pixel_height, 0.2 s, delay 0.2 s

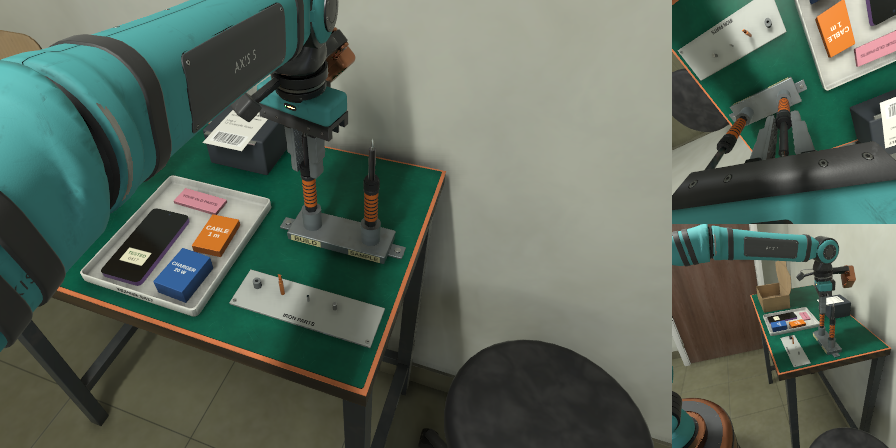R -55 445 564, -1 100 0, -84 -1 55, 21. Camera 582, -2 71 71, 100 3 0

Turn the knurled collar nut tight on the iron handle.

R307163137499527499515
